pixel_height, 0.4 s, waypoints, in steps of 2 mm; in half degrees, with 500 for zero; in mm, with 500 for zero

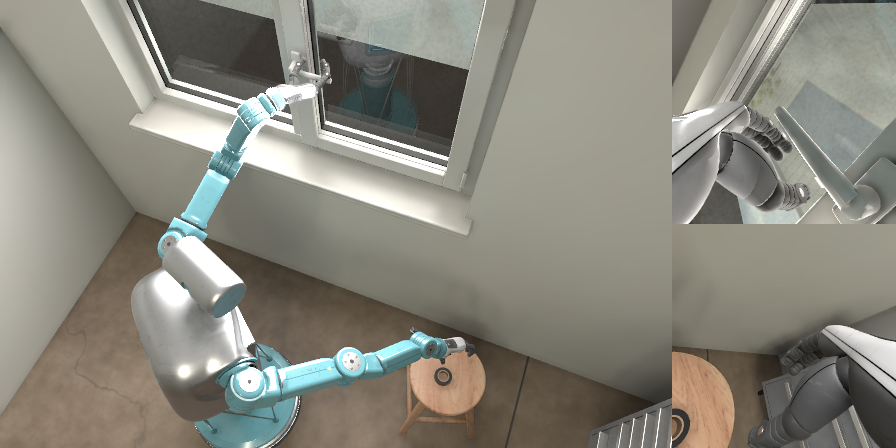R 323 1874 500, 18 97 -19, 94 -11 34, 77, tips 15 1 125, 21 93 125, 4 92 126. L -114 1091 1097, 29 -20 94, -96 -6 28, 40, tips 15 -19 124, 21 -74 126, 4 -74 125. Camera 2596, -4 88 48, 100 5 0

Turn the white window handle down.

R454356361500500500499t500500500i500500500m500500500 L315068737506501513501t500500500i500500500m500500500
